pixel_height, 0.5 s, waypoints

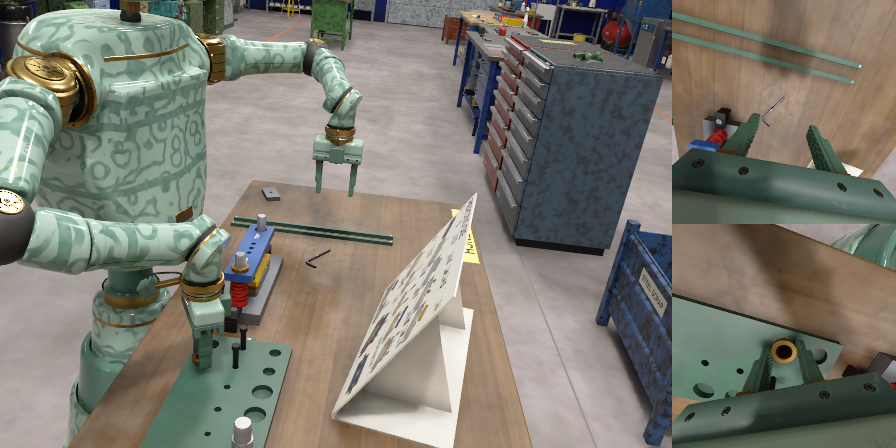R -173 631 811, 0 100 0, -40 0 91, 33. L 40 499 1290, 0 100 -1, 100 0 -10, 66. Base. Camera 663, 4 42 91, 100 -9 0

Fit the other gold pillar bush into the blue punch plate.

R201333072500500501490 L334188163 B500500500
